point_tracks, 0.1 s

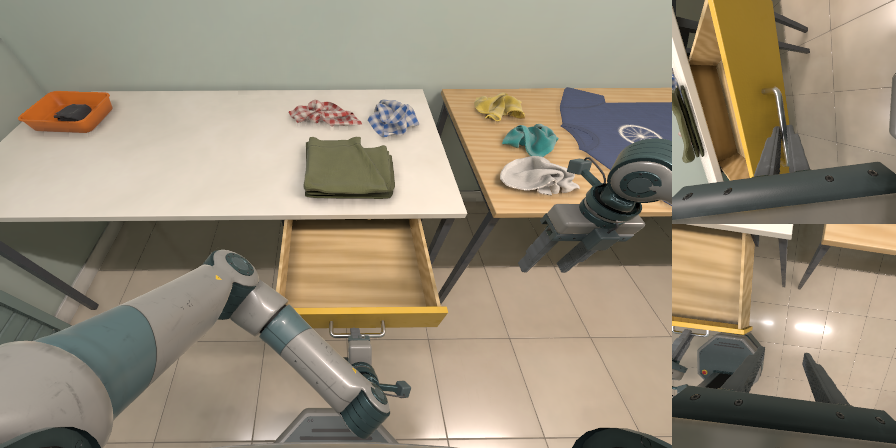R 432 85 624, 0 62 79, 100 1 0, 70. L 51 295 795, 0 -14 99, 1 99 14, 12. Base. Head 0 52. Camera 1527, 0 -61 -79
0: (581.2, 229.2, 0.529)
1: (522.0, 263.7, 0.624)
2: (565.7, 264.1, 0.624)
10: (357.8, 361.6, 0.676)
11: (354.2, 340.4, 0.797)
12: (354.1, 329.1, 0.793)
base: (0.000, 0.000, 0.000)
head: (0.001, 0.907)

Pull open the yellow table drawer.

0: (581.3, 229.2, 0.529)
1: (522.0, 263.7, 0.624)
2: (565.7, 264.1, 0.624)
10: (357.9, 366.4, 0.672)
11: (354.1, 343.0, 0.793)
12: (354.2, 335.8, 0.790)
